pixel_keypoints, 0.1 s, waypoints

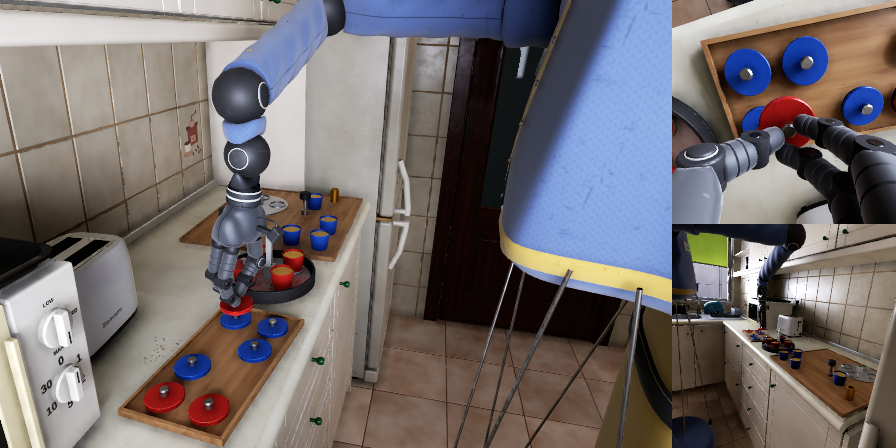R -188 124 892, -15 91 38, -52 25 -82, 0, tips 0 -11 175, 15 18 178, -15 2 175. Base. Camera 1462, 4 -93 -38

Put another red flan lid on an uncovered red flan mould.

R409459614407537608401541610t500508496i500487496m500498500 B500501500
